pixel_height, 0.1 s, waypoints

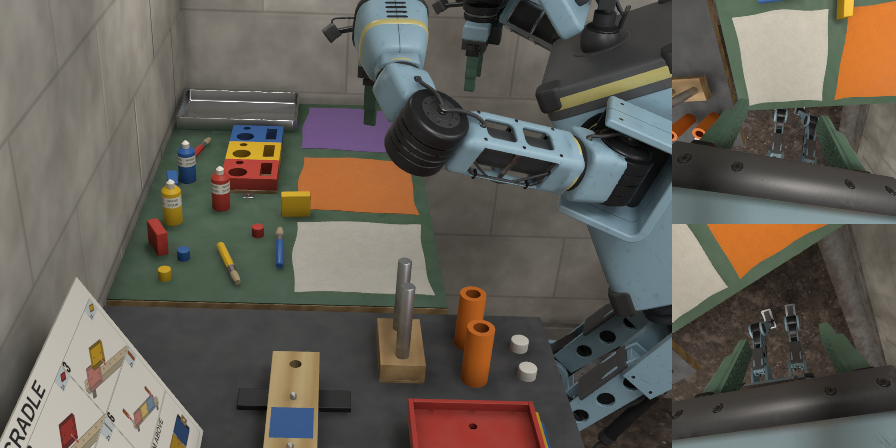R 295 624 1665, 0 100 0, 28 0 96, 79. L 90 593 1417, 0 100 0, 28 0 96, 79. Base. Camera 898, 2 50 86, 100 -3 0

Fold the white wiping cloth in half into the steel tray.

R458106237500492500474 L356131259500491500474 B500500500
